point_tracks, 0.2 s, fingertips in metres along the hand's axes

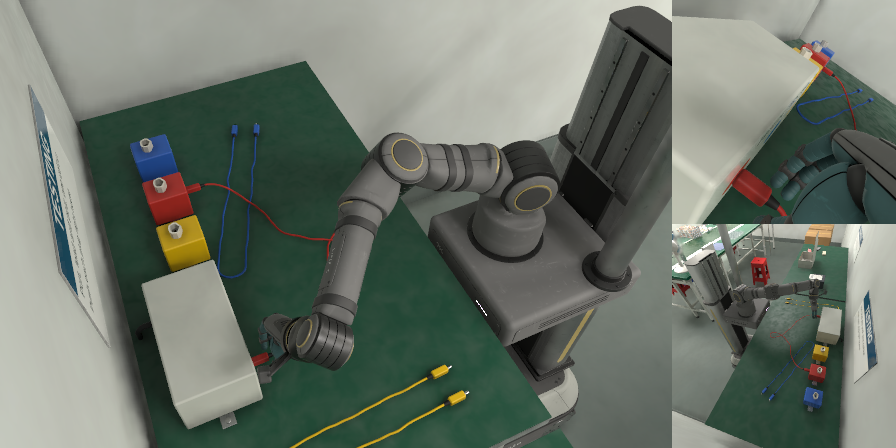R -108 217 983, -21 69 69, -40 -71 58, 24, tips 13 21 104, 18 58 105, 4 58 105. Base. Camera 940, -1 -64 -77
0: (281.2, 310.4, 0.900)
1: (275.2, 363.7, 0.970)
2: (266.3, 341.6, 0.996)
3 thumb: (0.013, 0.021, 0.104)
4 index: (0.018, 0.058, 0.105)
5 middle: (0.004, 0.058, 0.105)
base: (0.000, 0.000, 0.000)

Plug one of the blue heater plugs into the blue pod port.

0: (284.4, 302.4, 0.887)
1: (278.1, 357.0, 0.957)
2: (268.9, 334.7, 0.983)
